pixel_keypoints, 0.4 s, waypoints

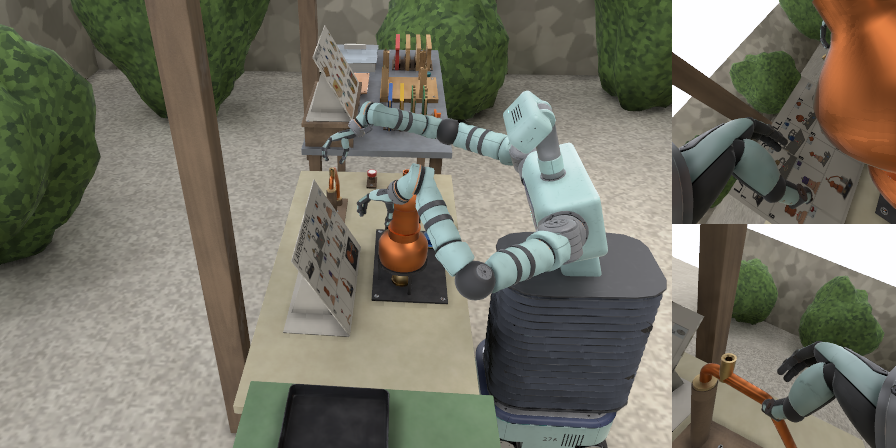R -6 -220 2024, -19 96 18, -98 -21 6, 36, tips 13 15 104, 18 64 105, 4 64 105. L 108 -19 1634, -14 77 62, 85 41 -32, 61, tips 12 -3 104, 18 -76 105, 3 -76 105. Base. Camera 1922, -2 -82 -57

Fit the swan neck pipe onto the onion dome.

R504355503503408503490404503t500503500i500497500m500496500 L546435500552498499524478501t500501500i500499500m500500499 B500500500
